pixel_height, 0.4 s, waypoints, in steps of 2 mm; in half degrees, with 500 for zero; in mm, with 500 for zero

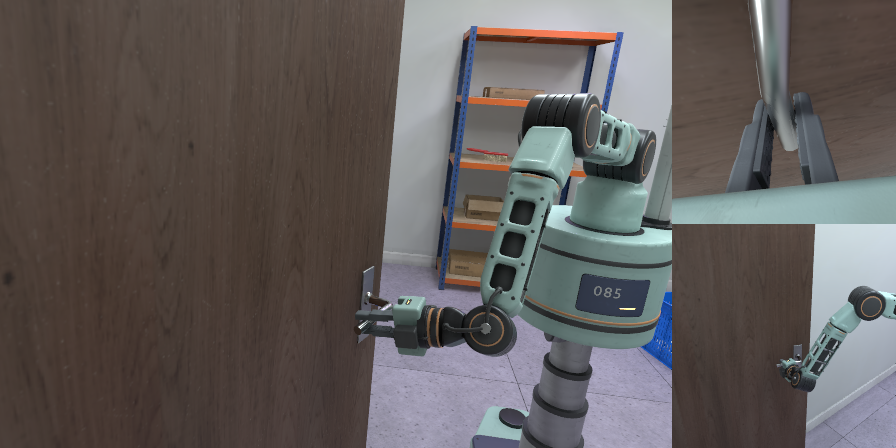R 53 401 763, -89 19 41, 21 98 1, 16. Camera 1416, 2 28 96, 100 -6 0

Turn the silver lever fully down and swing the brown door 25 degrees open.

R353321507500500500542
